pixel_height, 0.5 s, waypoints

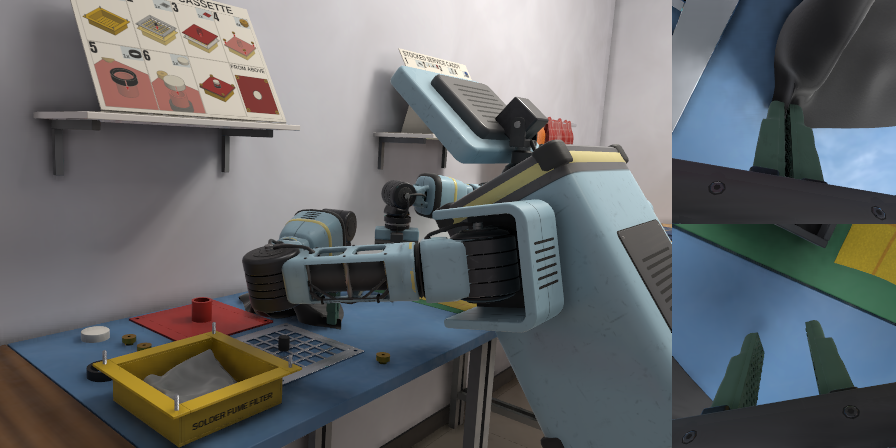R 167 338 1408, 1 100 1, 100 -1 -10, 35. L 9 390 1183, 0 100 0, 34 0 94, 2. Base. Camera 410, 1 15 99, 100 -4 0

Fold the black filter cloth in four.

R389273070500519500500 L337319020500500500498 B500500500
